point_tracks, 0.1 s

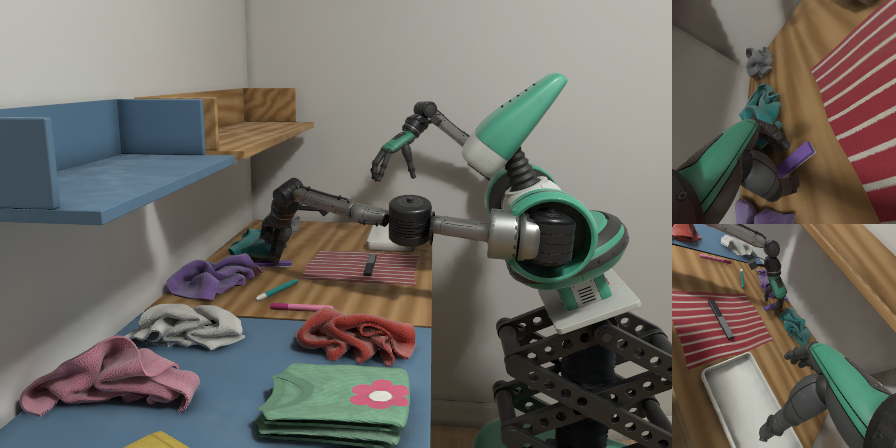R 180 -144 1917, 1 97 22, -93 9 -35, 96, tips 15 -12 123, 21 106 124, 4 106 125, -13 107 122, -28 104 102. L -160 87 1704, -24 95 19, 11 22 -97, 42, tips 15 -18 124, 23 -75 125, 6 -76 125, -10 -40 66, -21 -39 60. Base. Camera 511, 0 -97 -23
0: (395.3, 135.2, 1.890)
1: (411.9, 174.0, 1.937)
2: (377.4, 176.5, 1.896)
3: (0.015, -0.012, 0.123)
4: (0.021, 0.106, 0.124)
5: (0.004, 0.106, 0.125)
6: (-0.013, 0.107, 0.122)
7: (-0.028, 0.104, 0.102)
10: (285.3, 212.6, 1.681)
11: (275.7, 258.6, 1.674)
12: (275.1, 252.2, 1.735)
13: (0.015, -0.018, 0.124)
14: (0.023, -0.075, 0.125)
15: (0.006, -0.076, 0.125)
16: (-0.010, -0.040, 0.066)
17: (-0.021, -0.039, 0.060)
base: (0.000, 0.000, 0.000)

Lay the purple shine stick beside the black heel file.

0: (395.2, 135.2, 1.890)
1: (411.8, 174.0, 1.937)
2: (377.3, 176.5, 1.896)
10: (285.4, 217.1, 1.686)
11: (275.7, 262.9, 1.679)
12: (275.2, 256.4, 1.739)
13: (0.015, -0.019, 0.124)
